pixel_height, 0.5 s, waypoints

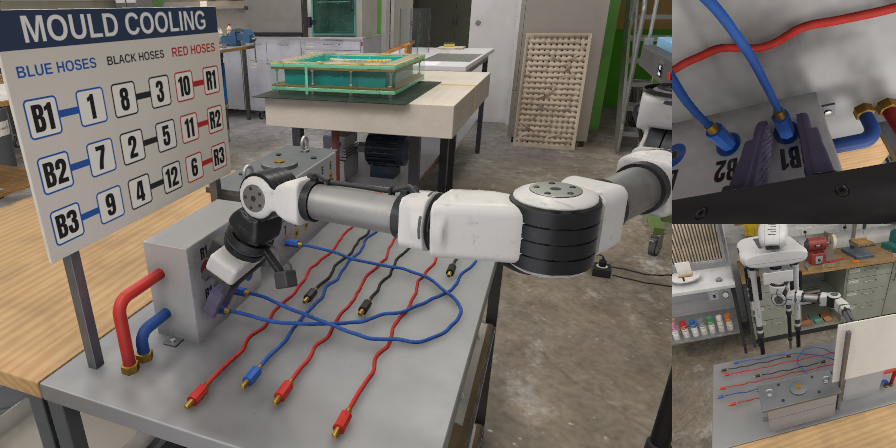R -194 434 726, -45 88 18, -37 -1 -93, 25. Base. Camera 489, -1 38 92, 100 2 0

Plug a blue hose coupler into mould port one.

R260264102500520499500
